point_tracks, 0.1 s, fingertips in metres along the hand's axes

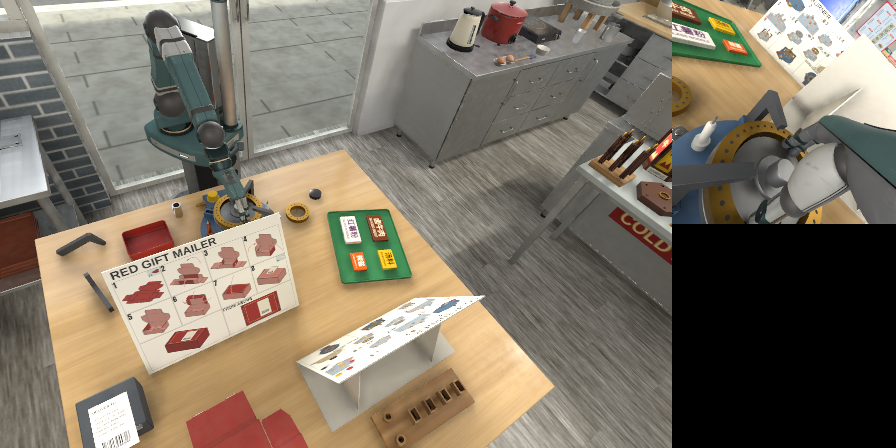R -314 -54 1177, -14 63 76, 55 69 -47, 85, tips 16 2 127, 23 104 125, 6 102 127. Base. Camera 1007, 13 -64 -76
0: (233.7, 178.9, 1.085)
1: (229.4, 195.2, 1.201)
2: (243.5, 217.4, 1.152)
3 thumb: (0.016, 0.002, 0.127)
4 index: (0.023, 0.104, 0.125)
5 middle: (0.006, 0.102, 0.127)
base: (0.000, 0.000, 0.000)

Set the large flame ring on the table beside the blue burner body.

0: (234.3, 179.2, 1.085)
1: (228.9, 194.2, 1.204)
2: (244.6, 218.7, 1.151)
3 thumb: (0.023, -0.045, 0.104)
4 index: (0.026, 0.121, 0.117)
5 middle: (0.002, 0.141, 0.110)
